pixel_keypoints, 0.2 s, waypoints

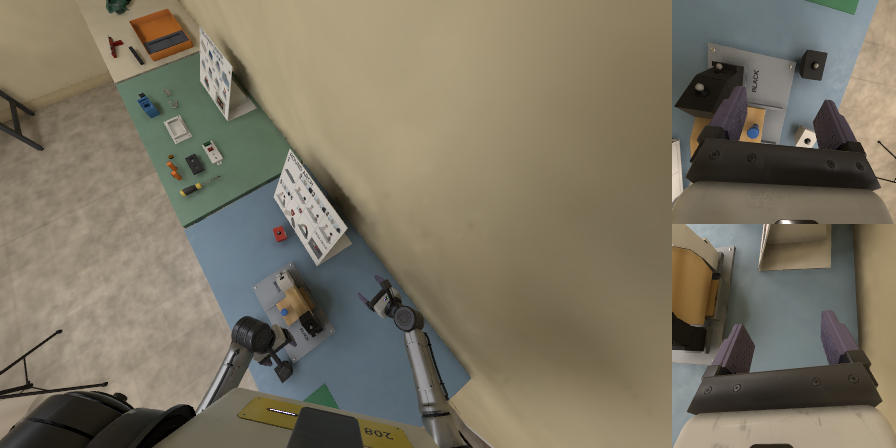R 125 235 815, -57 -33 75, 72 -64 26, 80. L -178 400 713, 26 65 72, -80 55 -21, 80. Base. Head 10 68. Camera 1804, 0 -37 -93

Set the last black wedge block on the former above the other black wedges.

R558625500 L415678541422716517449684518 B500500500
